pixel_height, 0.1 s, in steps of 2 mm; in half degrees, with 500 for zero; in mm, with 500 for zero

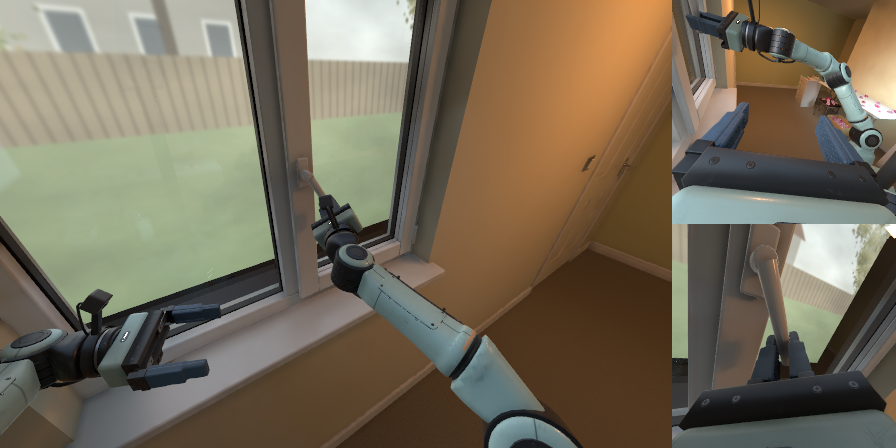R -18 275 552, -21 -6 98, 86 -49 15, 17. L -210 368 257, 98 7 21, 21 -1 -98, 94. Camera 1643, 0 51 86, 100 0 0

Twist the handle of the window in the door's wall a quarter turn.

R337193696518505469484 L206336638500500500500
